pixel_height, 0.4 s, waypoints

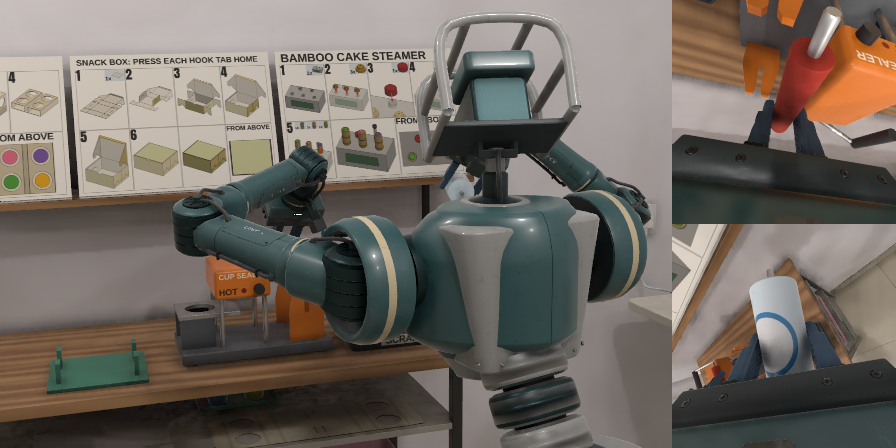R 246 275 1803, -38 76 52, 88 47 -5, 51. L -116 370 1738, -28 82 50, -93 -10 -37, 25. Base. Camera 582, 0 19 98, 100 2 0

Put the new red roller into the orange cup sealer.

R457188309500500500490 L294261168500511504475 B500500500
